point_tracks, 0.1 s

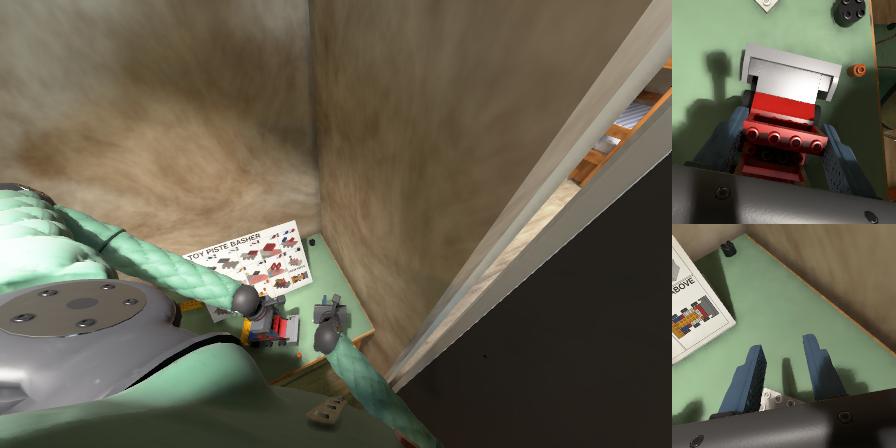R -20 290 864, 0 -22 98, 100 3 0, 35. L -212 362 804, 30 66 69, 5 71 -70, 63. Base. Head 25 45. Camera 915, 0 -70 -71
0: (329.0, 317.7, 0.747)
1: (322.8, 297.9, 0.864)
2: (337.0, 298.3, 0.864)
10: (258.2, 310.7, 0.721)
11: (274.3, 336.2, 0.775)
12: (277.5, 312.5, 0.833)
base: (0.000, 0.000, 0.000)
head: (0.437, 0.786)

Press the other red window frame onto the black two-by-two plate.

10: (258.2, 310.6, 0.723)
11: (274.5, 334.5, 0.780)
12: (277.3, 313.7, 0.831)
head: (0.434, 0.785)
